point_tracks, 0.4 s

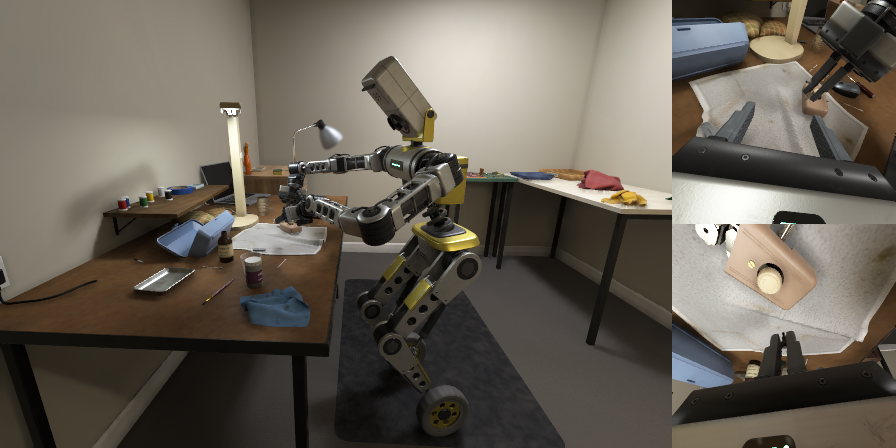R -192 -29 1319, -15 97 -18, 99 16 2, 9. L -179 -20 1213, -56 21 81, 79 -17 59, 78. Base. Camera 424, 0 -96 -28
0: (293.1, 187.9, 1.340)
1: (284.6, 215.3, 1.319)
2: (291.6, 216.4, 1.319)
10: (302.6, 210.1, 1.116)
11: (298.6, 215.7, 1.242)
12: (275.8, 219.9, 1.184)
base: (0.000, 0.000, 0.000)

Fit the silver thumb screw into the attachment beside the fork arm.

0: (294.0, 186.4, 1.433)
1: (282.7, 210.4, 1.405)
2: (286.4, 211.1, 1.396)
10: (311.1, 215.3, 1.206)
11: (305.9, 218.2, 1.331)
12: (285.1, 222.1, 1.273)
